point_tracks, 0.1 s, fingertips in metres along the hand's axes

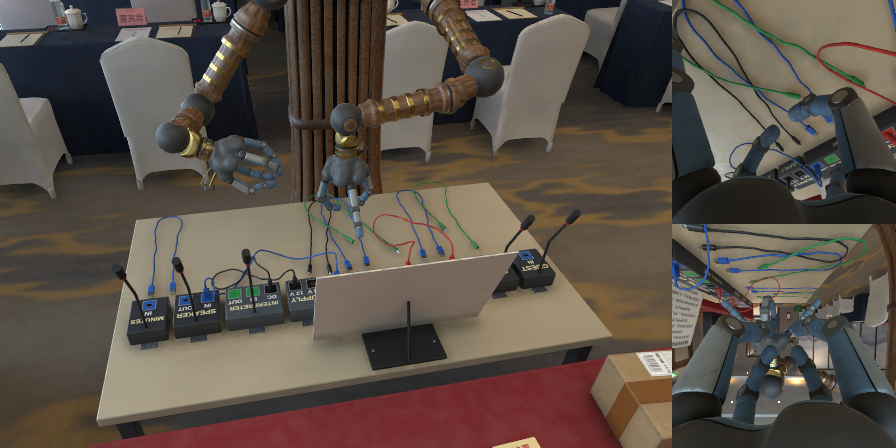R -176 -140 1430, 86 29 42, 20 -95 24, 37, tips 0 -29 179, 29 0 178, 0 28 178, -29 0 179. L 27 -44 1495, 0 80 59, 97 -15 21, 24, tips 0 22 163, 146 0 158, 0 -22 162, -144 0 159. Base. Camera 965, 0 -80 -60
0: (231.1, 158.0, 1.379)
1: (269.4, 182.3, 1.423)
2: (274.1, 163.2, 1.437)
3 thumb: (0.000, -0.029, 0.179)
4 index: (0.029, 0.000, 0.178)
5 middle: (0.000, 0.028, 0.178)
6 ring: (-0.029, 0.000, 0.179)
10: (344.5, 172.2, 1.424)
11: (351.3, 206.7, 1.499)
12: (336.9, 208.9, 1.490)
13 thumb: (0.000, 0.022, 0.163)
14 index: (0.146, 0.000, 0.158)
15 middle: (0.000, -0.022, 0.162)
16 ring: (-0.144, 0.000, 0.159)
base: (0.000, 0.000, 0.000)

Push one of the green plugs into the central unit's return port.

0: (231.1, 158.1, 1.379)
1: (269.4, 182.4, 1.423)
2: (274.1, 163.3, 1.436)
5 middle: (0.000, 0.029, 0.178)
10: (346.5, 177.2, 1.413)
11: (353.1, 211.4, 1.489)
12: (338.7, 213.9, 1.479)
16 ring: (-0.146, 0.000, 0.157)
